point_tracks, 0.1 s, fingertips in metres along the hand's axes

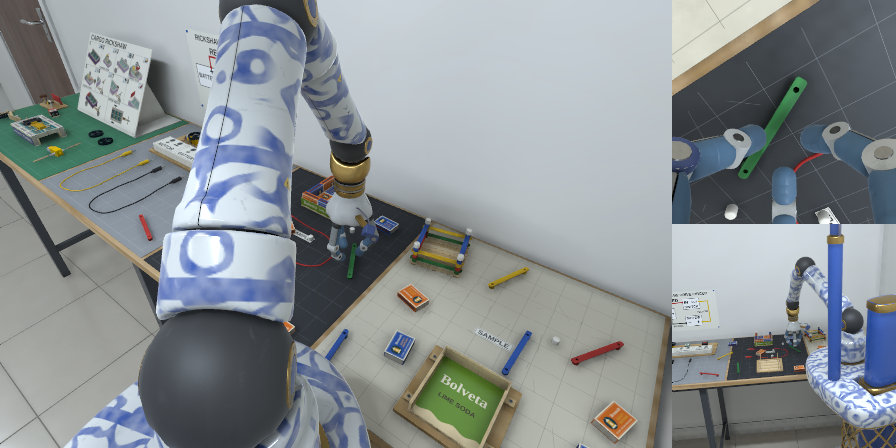R 26 54 856, 0 80 61, -99 -9 11, 29, tips 0 -23 146, 19 11 146, -19 11 146. Base. Camera 614, 0 -79 -61
0: (348.2, 202.0, 0.783)
1: (358.2, 249.3, 0.853)
2: (335.7, 247.2, 0.858)
3 thumb: (0.000, -0.023, 0.146)
4 index: (0.019, 0.011, 0.146)
5 middle: (-0.019, 0.011, 0.146)
base: (0.000, 0.000, 0.000)

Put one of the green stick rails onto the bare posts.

0: (349.4, 205.8, 0.801)
1: (359.4, 251.8, 0.871)
2: (336.7, 249.7, 0.876)
4 index: (0.020, 0.012, 0.146)
5 middle: (-0.020, 0.012, 0.146)
